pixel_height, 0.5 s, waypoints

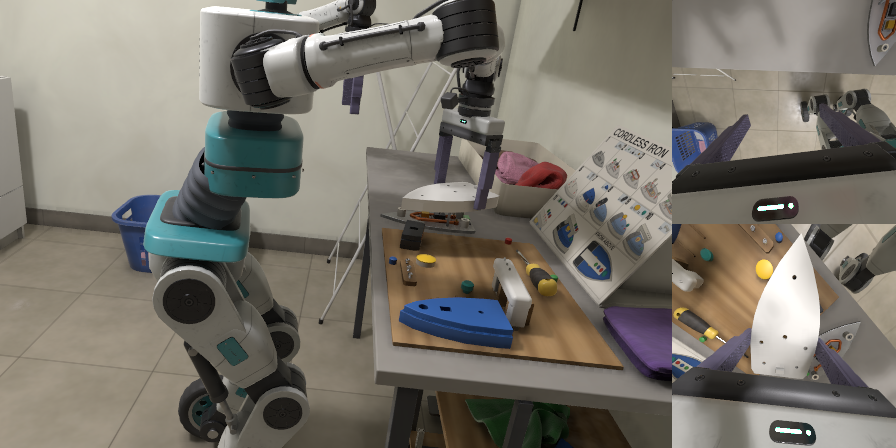R 289 331 1094, 0 100 0, -53 0 85, 111. L 63 240 1530, 0 100 0, 14 0 -99, 128. Base. Camera 451, 4 36 93, 100 -10 0

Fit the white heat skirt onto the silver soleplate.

R447197103500564500490 B500500500
